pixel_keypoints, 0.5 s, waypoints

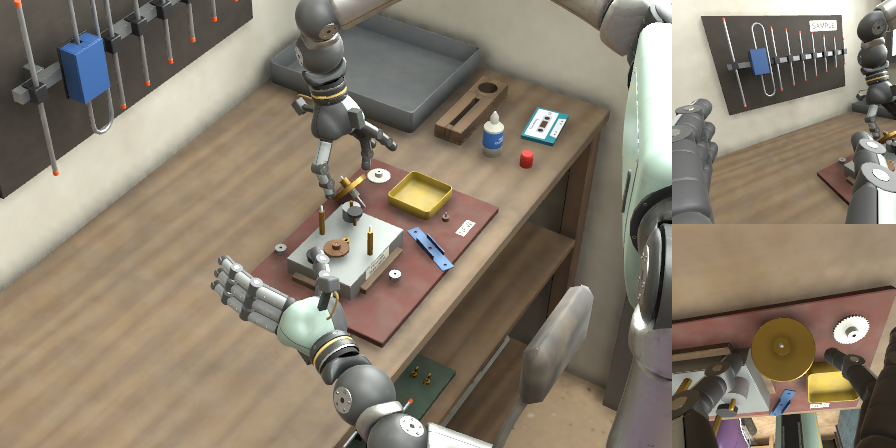R 21 -84 1908, 20 84 51, 63 -51 59, 79, tips 0 -50 145, 23 96 135, 0 47 147, -23 99 132. L -85 58 1502, -51 -66 55, 81 -17 55, 126, tips 0 76 145, 23 -74 147, 0 -74 147, -23 -74 147. Base. Camera 1249, -1 -76 -65

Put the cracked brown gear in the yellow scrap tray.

R512315452497420466522391459t500513500i500507494m500480500r500504496 L481657500 B500500500
